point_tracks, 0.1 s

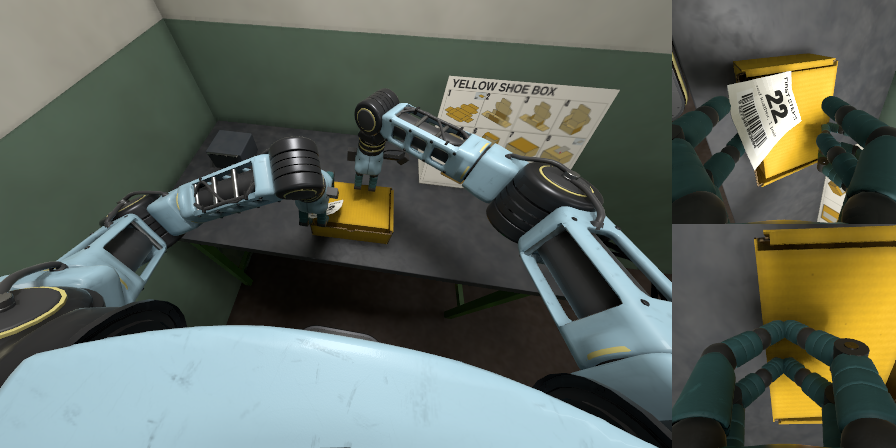R 81 -109 630, 0 50 87, -16 86 -49, 0, tips 18 -5 129, 19 5 130, -19 4 130, -19 -6 129. L -36 -54 522, 8 8 99, 16 -98 7, 72, tips 18 38 131, 19 -50 129, -19 -38 131, -19 38 131. Base. Camera 586, 0 -50 -87
0: (369.3, 151.2, 0.526)
1: (364.0, 181.5, 0.635)
2: (363.3, 187.0, 0.625)
3: (0.018, -0.005, 0.129)
4: (0.019, 0.005, 0.130)
5: (-0.019, 0.004, 0.130)
6: (-0.019, -0.006, 0.129)
10: (309.7, 187.4, 0.403)
11: (322.8, 180.7, 0.525)
12: (316.1, 219.1, 0.519)
13: (0.018, 0.038, 0.131)
14: (0.019, -0.050, 0.129)
15: (-0.019, -0.038, 0.131)
16: (-0.019, 0.038, 0.131)
base: (0.000, 0.000, 0.000)

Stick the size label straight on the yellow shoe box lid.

0: (368.5, 158.2, 0.510)
1: (363.2, 188.1, 0.619)
2: (362.5, 193.8, 0.609)
3: (0.019, 0.012, 0.120)
4: (0.019, -0.022, 0.112)
5: (-0.019, -0.022, 0.113)
6: (-0.019, 0.020, 0.113)
10: (281.7, 159.6, 0.389)
11: (300.3, 173.5, 0.516)
12: (291.4, 208.1, 0.490)
14: (0.019, -0.044, 0.131)
